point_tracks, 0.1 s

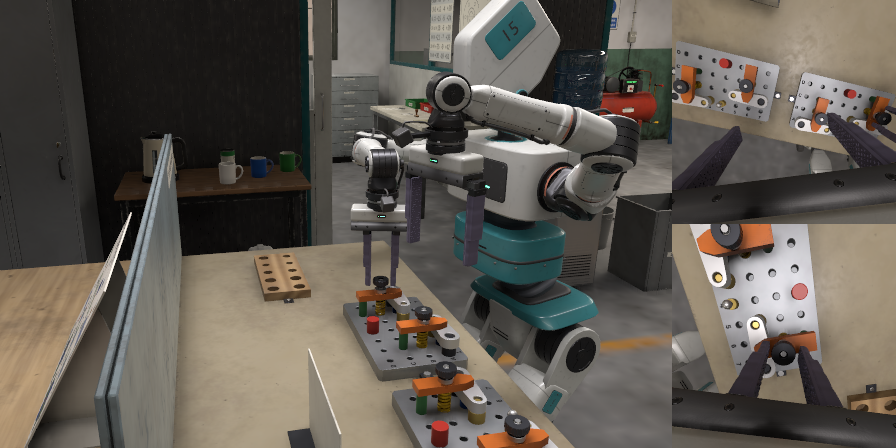R 98 122 1335, 0 96 29, -100 -2 9, 43. L 179 38 1041, 0 95 30, -57 -25 79, 128. Base. Camera 1476, 0 -95 -30
0: (380.6, 226.3, 1.300)
1: (393.9, 278.8, 1.332)
2: (365.3, 277.9, 1.338)
10: (442.9, 176.7, 1.005)
11: (410.7, 233.8, 1.099)
12: (471.4, 257.7, 0.982)
base: (0.000, 0.000, 0.000)

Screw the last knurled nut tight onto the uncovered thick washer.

0: (380.4, 226.2, 1.300)
1: (384.7, 278.4, 1.334)
2: (374.3, 278.2, 1.336)
10: (442.9, 176.6, 1.005)
11: (410.7, 233.8, 1.099)
12: (471.5, 257.6, 0.982)
